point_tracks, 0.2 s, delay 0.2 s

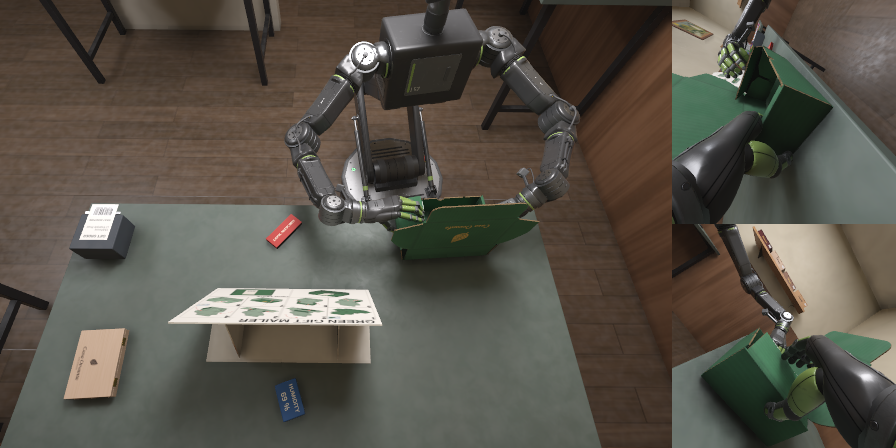R 197 -8 1014, 69 49 54, 72 -55 -43, 72, tips 16 3 124, 21 89 125, 4 90 125, -12 91 122, -28 92 108. L 445 32 1074, -11 78 62, 99 5 13, 6, tips 16 -44 122, 21 -65 125, 4 -65 125, -13 -68 121, -28 -68 109. Base. Camera 1763, 1 -46 -89
0: (378.4, 197.7, 0.950)
1: (392.2, 228.9, 1.034)
2: (418.5, 210.9, 0.994)
3: (0.016, 0.003, 0.124)
4: (0.021, 0.089, 0.125)
5: (0.004, 0.090, 0.125)
6: (-0.012, 0.091, 0.122)
7: (-0.028, 0.092, 0.108)
10: (500.1, 200.8, 1.000)
11: (488.1, 233.9, 1.076)
12: (480.1, 233.5, 1.073)
13: (0.016, -0.044, 0.122)
14: (0.021, -0.065, 0.125)
15: (0.004, -0.065, 0.125)
16: (-0.013, -0.068, 0.121)
17: (-0.028, -0.068, 0.109)
base: (0.000, 0.000, 0.000)

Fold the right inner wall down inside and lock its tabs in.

0: (390.2, 198.2, 0.942)
1: (396.3, 230.7, 1.028)
2: (420.9, 219.2, 1.005)
3: (0.016, 0.015, 0.124)
4: (0.021, 0.084, 0.126)
5: (0.004, 0.086, 0.125)
6: (-0.012, 0.083, 0.122)
7: (-0.028, 0.085, 0.109)
10: (500.0, 201.0, 1.000)
11: (487.1, 233.9, 1.076)
12: (480.8, 233.6, 1.073)
13: (0.018, -0.049, 0.120)
14: (0.021, -0.064, 0.125)
15: (0.004, -0.062, 0.125)
17: (-0.027, -0.067, 0.109)
